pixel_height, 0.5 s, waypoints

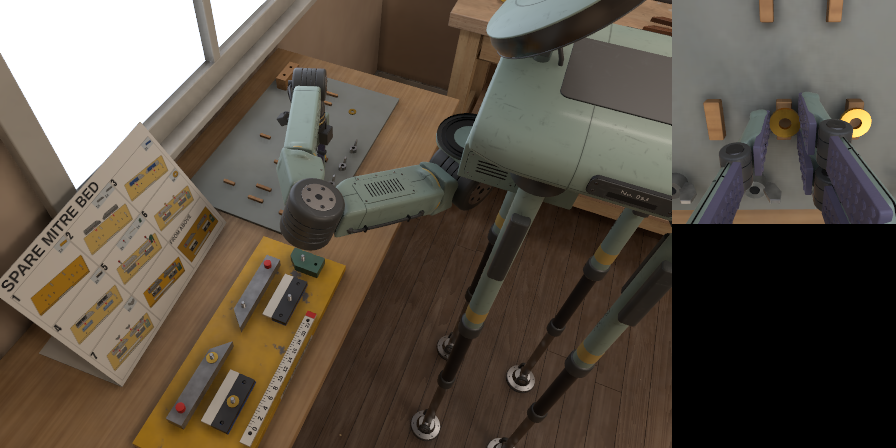R -48 974 940, 0 100 0, 42 0 91, 19. Base. Camera 1007, 1 79 61, 100 -1 0

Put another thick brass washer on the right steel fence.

R305161092500500500481 B500500500
